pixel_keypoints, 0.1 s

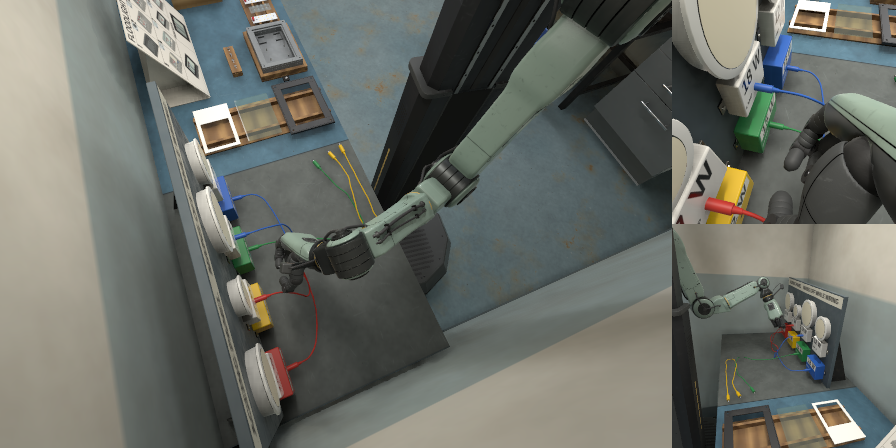R -129 120 778, -43 69 58, -30 -72 62, 13, tips 22 34 128, 23 79 130, 8 52 88, -13 49 79. Base. Camera 946, 7 -37 -92

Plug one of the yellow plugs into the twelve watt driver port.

R478493523459548530457535523t500500500i501500501m500500501r500500500 B500500500
